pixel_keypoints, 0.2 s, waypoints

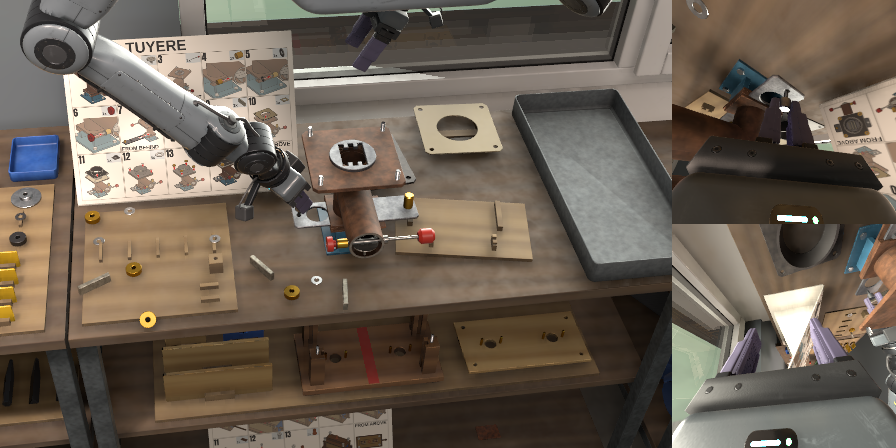R 42 -326 1855, -53 66 53, 16 69 -71, 70. L -65 -41 1764, 33 39 86, -69 -52 50, 15. Base. Camera 2075, 4 -72 -69

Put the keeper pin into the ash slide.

R556168500 L436429505459468502466476506 B500500500
